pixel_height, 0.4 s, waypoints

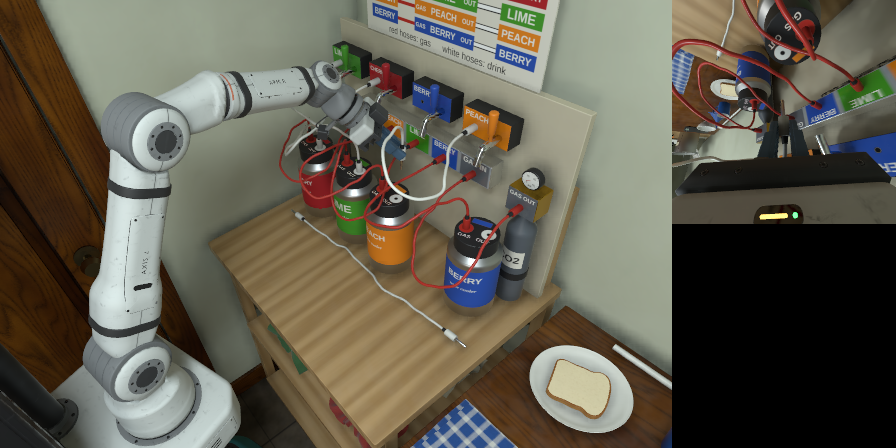R 82 596 872, 69 72 -5, 11 -4 99, 14. Base. Camera 966, -6 67 74, 100 9 0

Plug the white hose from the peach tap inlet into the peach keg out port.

R398178296495496499486 B500500500
